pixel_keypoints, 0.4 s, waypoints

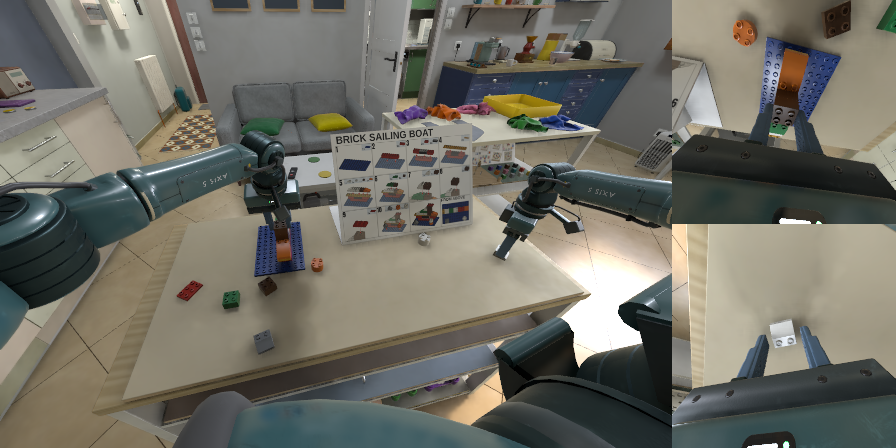R 451 62 645, -2 76 65, -69 46 -56, 45. L -137 -1 593, -4 60 80, -98 12 -13, 30. Base. Head -23 40. Camera 505, 0 -77 -64

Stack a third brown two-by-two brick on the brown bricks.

R687486513666534493664541532 L435446498430501497457496500 B500500500
